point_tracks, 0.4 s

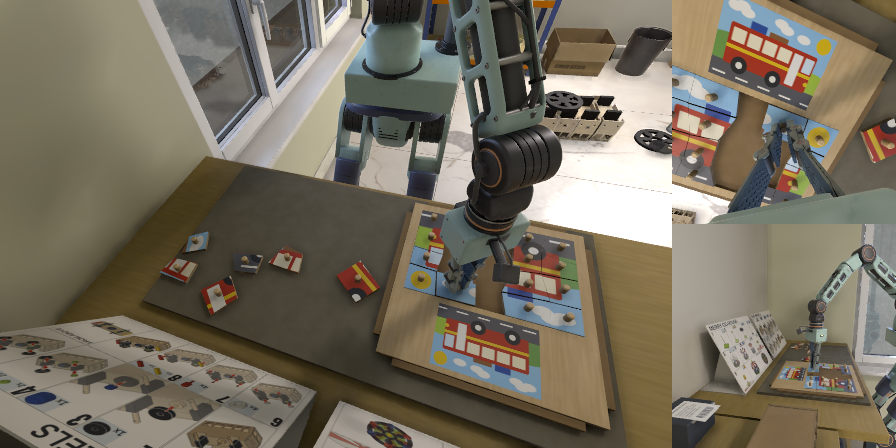R 222 103 568, 8 62 78, -95 28 -13, 11. Base. Camera 576, -7 -62 -78
0: (474.9, 241.5, 0.475)
1: (464.8, 277.1, 0.570)
2: (449.7, 282.2, 0.567)
base: (0.000, 0.000, 0.000)

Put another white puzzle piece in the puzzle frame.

0: (473.2, 242.2, 0.476)
1: (468.3, 276.0, 0.572)
2: (443.5, 284.4, 0.566)
